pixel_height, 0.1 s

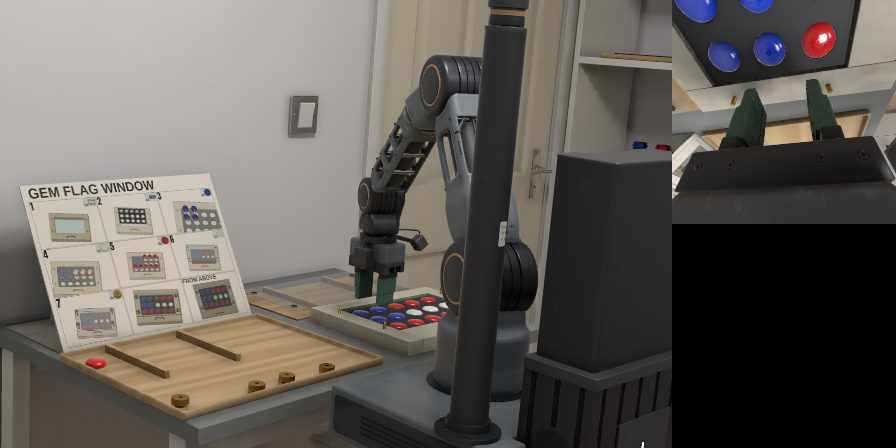R 104 480 1882, 0 100 0, 71 0 -71, 43. Base. Camera 561, 1 18 98, 100 -7 0

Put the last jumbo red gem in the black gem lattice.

R344296081500499500500 B500500500
